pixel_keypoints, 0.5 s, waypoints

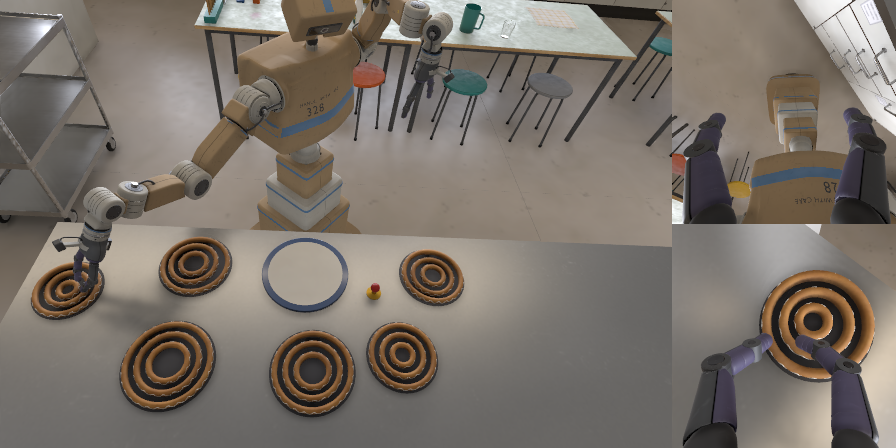R -656 149 1025, -45 83 34, -67 -56 48, 25, tips 0 -21 146, 0 20 147. L 257 -379 1253, -8 63 77, -63 57 -52, 126, tips 0 75 146, 0 -74 147. Base. Camera 994, 8 -63 -77

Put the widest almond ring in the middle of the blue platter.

R258528500250591502245577498t500500500i500500500 L589267500 B493477620
